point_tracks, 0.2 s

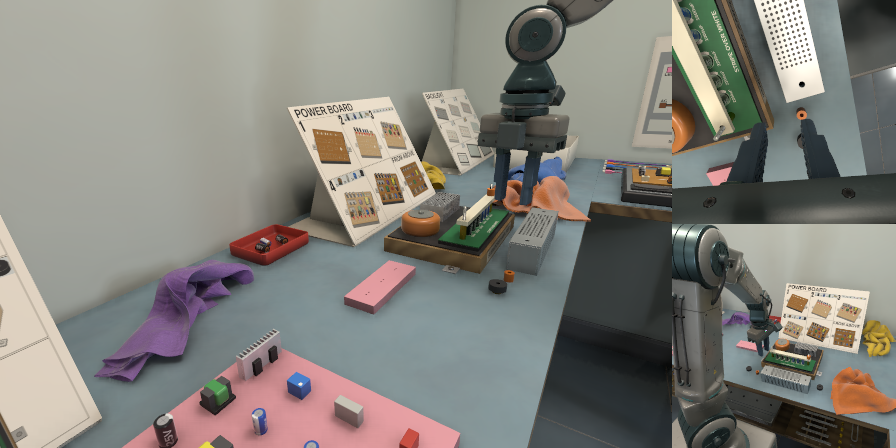R 279 -47 598, 3 94 35, 68 23 -70, 29. Base. Camera 1105, -4 -94 -35
0: (522.6, 114.3, 0.557)
1: (497.0, 190.6, 0.616)
2: (528.2, 196.1, 0.581)
base: (0.000, 0.000, 0.000)

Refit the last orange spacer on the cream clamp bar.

0: (525.3, 139.7, 0.537)
1: (498.8, 215.7, 0.597)
2: (530.6, 223.3, 0.562)
